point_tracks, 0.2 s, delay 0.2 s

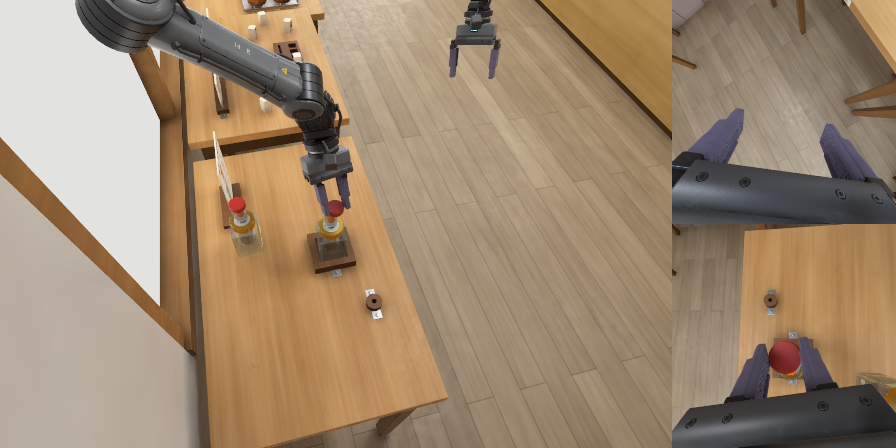R -1 -40 869, 19 85 48, -91 34 -23, 38. L 374 -416 1095, 5 87 50, -86 -21 46, 94. Base. Camera 944, 1 -55 -83
0: (323.1, 153.0, 0.811)
1: (346.5, 200.2, 0.875)
2: (322.3, 208.9, 0.862)
10: (476.2, 23.4, 1.035)
11: (450.3, 71.3, 1.121)
12: (492.5, 72.7, 1.069)
base: (0.000, 0.000, 0.000)

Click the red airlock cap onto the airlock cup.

0: (319.1, 151.0, 0.830)
1: (340.2, 198.1, 0.894)
2: (320.6, 205.1, 0.882)
10: (476.3, 23.3, 1.035)
11: (450.3, 71.3, 1.121)
12: (492.6, 72.7, 1.069)
